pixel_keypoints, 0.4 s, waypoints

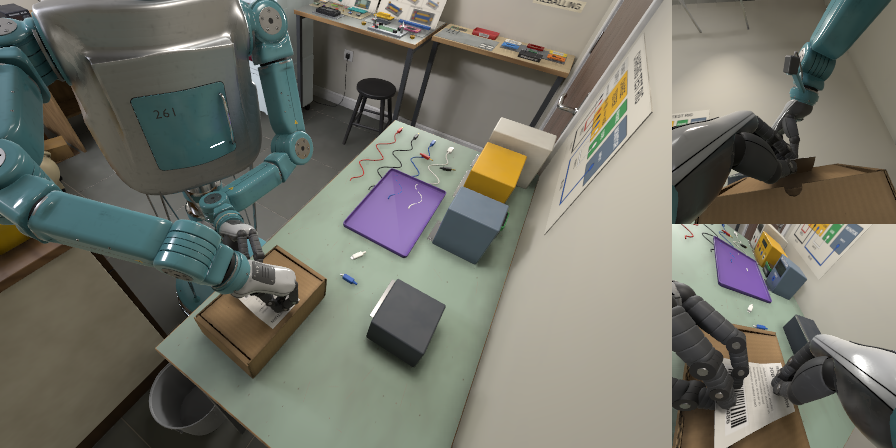R -112 149 601, -7 67 74, 99 -6 14, 0, tips 14 44 123, 21 48 125, 5 48 124. L -174 102 622, 27 92 -30, -64 40 65, 0, tips 15 -40 124, 22 -50 125, 4 -56 125. Base. Camera 644, 7 -66 -74

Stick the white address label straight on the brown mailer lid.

R435567510435620508446619508t505529485i499481490m500493496 L400490495407577498414570491t500505500i500494500m499495500 B500500500
